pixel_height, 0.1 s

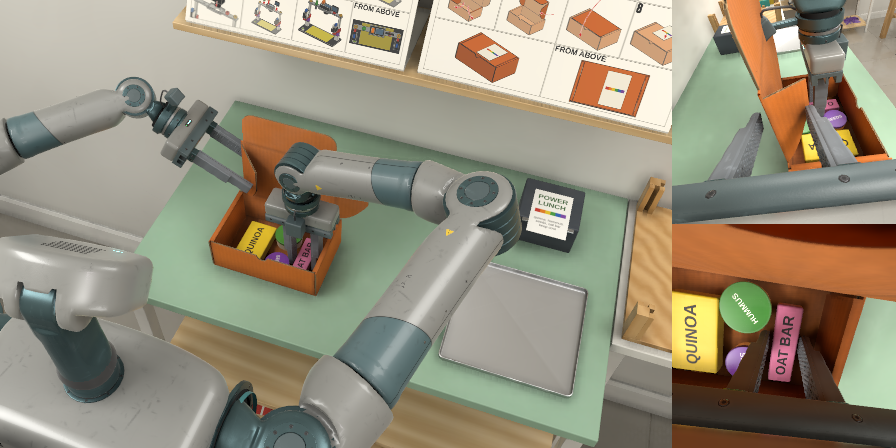R -51 1142 842, 0 100 0, 94 0 -34, 38. L -151 1016 952, 83 47 -30, -34 0 -94, 57. Base. Camera 1157, 1 78 63, 100 -1 0

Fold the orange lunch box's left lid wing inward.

R304260009500500500501 L252172142500500500460
